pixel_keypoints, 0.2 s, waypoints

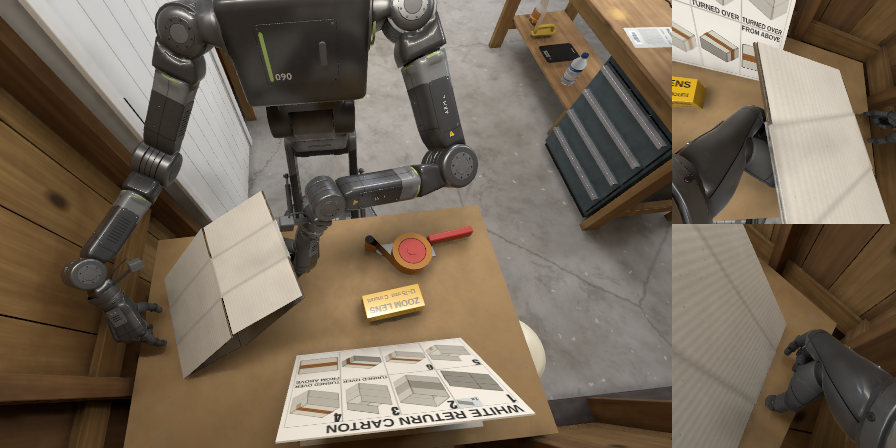R -454 263 822, 21 39 90, 38 81 -44, 50, tips 15 2 124, 15 91 125, 6 44 74, -10 40 66, -22 39 59. L -142 93 762, -76 23 61, -35 -93 -9, 49, tips 17 -3 124, 15 -91 125, 6 -44 74, -10 -40 66, -22 -39 60. Base. Camera 874, -4 -45 -89

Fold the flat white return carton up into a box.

R292643517326632515329670516t500500500i500500500m500500500r500500500l500500500 L476533484436531494449575483t500500500i500501500m500500500r500499499l500500500 B500500500
